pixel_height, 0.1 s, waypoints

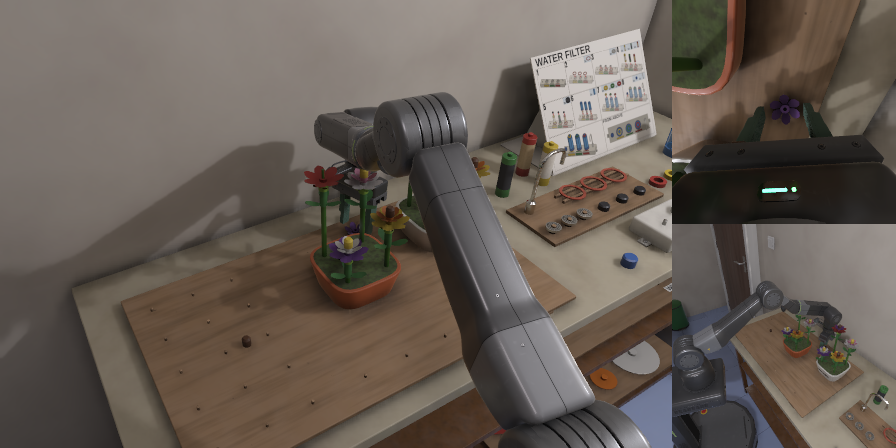R 43 749 989, -6 100 -8, -75 1 66, 55. Base. Camera 794, 0 60 80, 100 0 0

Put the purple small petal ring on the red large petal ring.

R355225036500500500489 B500500500
